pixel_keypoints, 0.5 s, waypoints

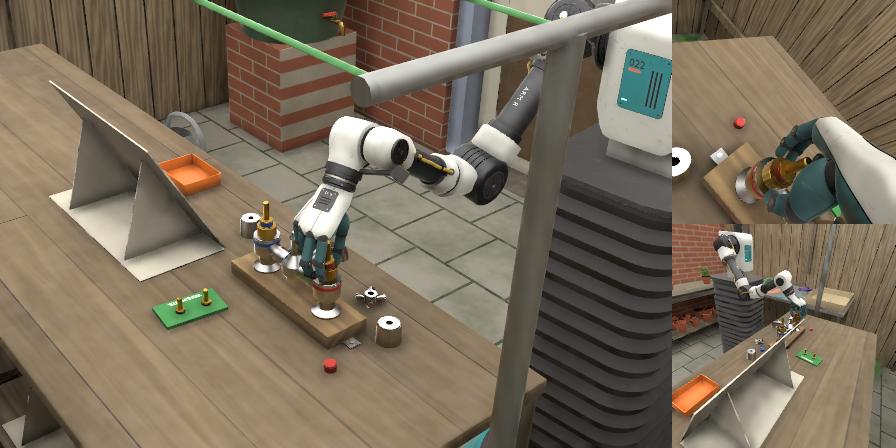R -15 73 1493, -2 86 51, -55 42 -72, 39, tips 15 20 124, 24 74 125, 6 74 125, -10 40 66, -21 39 59. Base. Camera 949, 2 -86 -51

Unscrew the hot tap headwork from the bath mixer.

R491472500508563485471562515t501501500m500500500r500500500l500499499 B500500500
